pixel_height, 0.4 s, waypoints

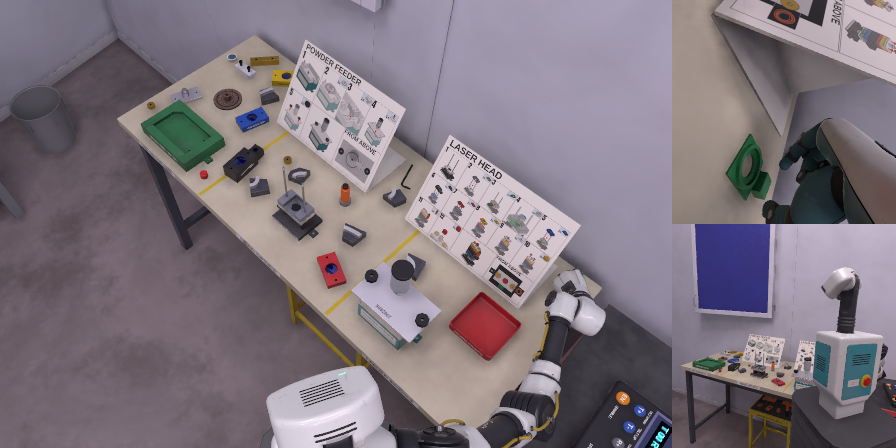R 654 1468 749, 60 72 34, -49 -1 87, 21, tips 15 22 124, 15 72 125, 6 43 74, -10 40 66, -21 40 59. Base. Camera 1503, 0 84 55, 100 0 0

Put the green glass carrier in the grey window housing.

R574290013500500500501t500500500i500500500m500500499r500500500l500500500 B500500500
